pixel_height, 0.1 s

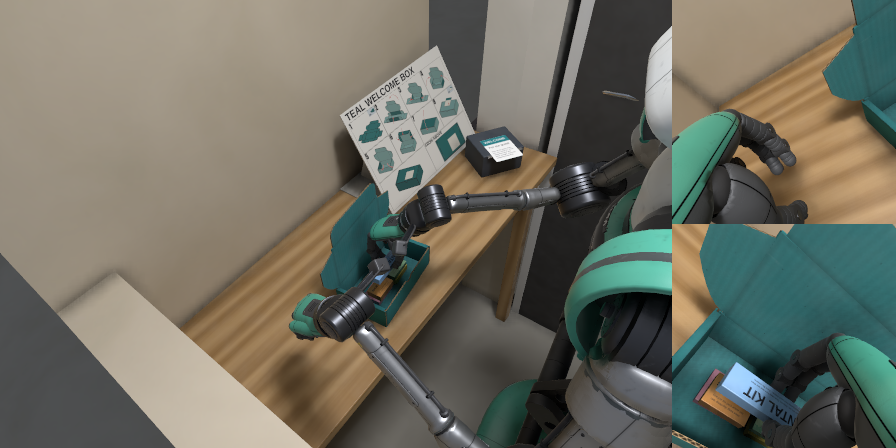R 12 820 698, 2 100 0, -83 2 56, 21, tips 16 28 124, 24 64 125, 6 63 125, -10 43 56, -22 42 51. L -110 764 494, 9 99 11, 77 0 -63, 32, tips 15 -24 124, 23 -71 126, 6 -71 125, -10 -40 66, -22 -39 59. Base. Camera 910, -9 70 71, 99 13 0

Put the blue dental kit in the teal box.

R385265066500500500486t501517495i499492498m499491496r500499500l500500500 L328328146500500500501t500500500i500500500m500500500r500500500l500500499 B500500500
